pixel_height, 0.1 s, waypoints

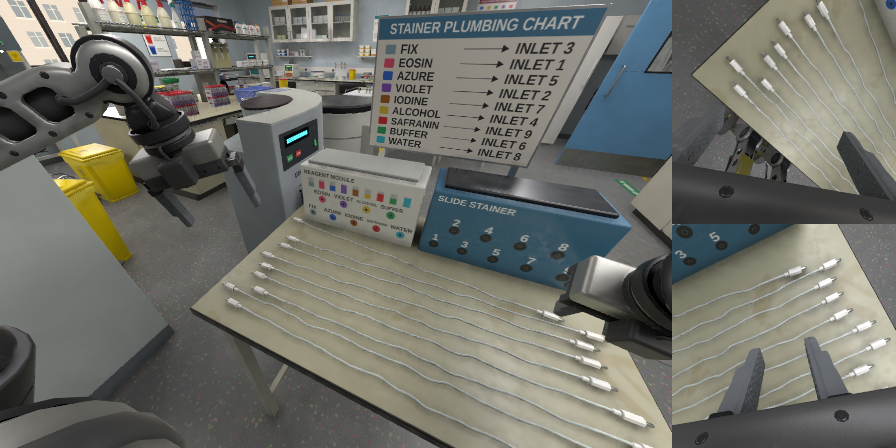R 333 281 172, 30 86 40, 80 0 -60, 40. L -199 216 338, 19 97 17, 96 -22 19, 110. Base. Head 25 36. Camera 463, 0 59 80, 100 0 0

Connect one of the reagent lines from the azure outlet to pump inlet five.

R587317182499500500500 L252219215509509506500 B500500500
